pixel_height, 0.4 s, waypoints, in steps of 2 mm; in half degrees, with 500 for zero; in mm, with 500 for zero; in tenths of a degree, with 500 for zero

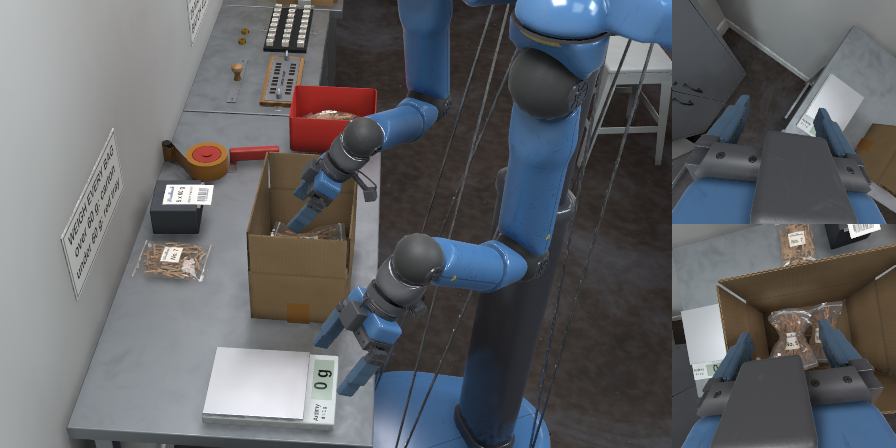R -52 1068 1316, -55 83 5, 7 -1 100, 94. L 21 1010 860, -53 82 -21, -37 0 93, 94. Base. Camera 2112, 1 64 77, 100 -2 0

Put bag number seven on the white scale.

R268187543506499512500 L334363551500500500501 B500500500
